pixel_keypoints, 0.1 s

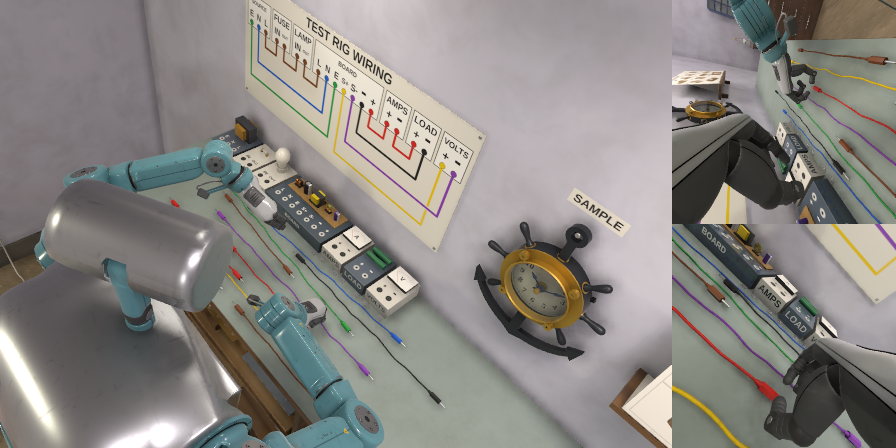R -69 253 1288, -8 64 76, 75 -46 47, 10, tips 17 29 106, 18 65 108, 6 43 75. L -148 -10 1309, 31 32 90, -66 -61 44, 16, tips 15 -25 124, 15 -68 125, 6 -43 74. Base. Camera 1136, 13 -67 -73

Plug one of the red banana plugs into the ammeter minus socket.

R472619508464664507477651509t500500500i499500500m500500500 L418467500t500500500i500500499m500500500 B500500500
